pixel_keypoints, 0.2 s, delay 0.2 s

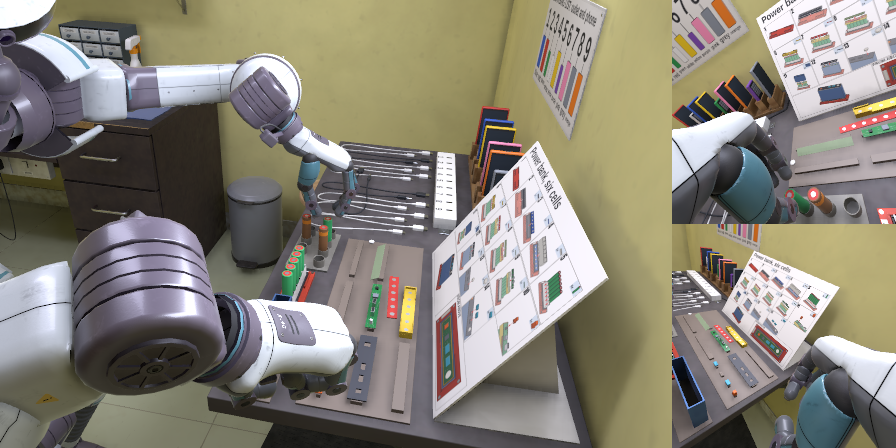R -49 169 524, -16 68 72, 93 -14 33, 11, tips 24 36 133, 26 80 135, 9 54 92. L -16 -32 1018, 0 86 51, -97 11 -20, 24, tips 21 -36 153, 30 -80 154, 5 -80 155. Base. Camera 578, 4 -87 -50

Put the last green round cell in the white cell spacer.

R463650500t500499500i500500500m500500500 L489400507478485506502481507t500500500i500500500m501500500 B500500500
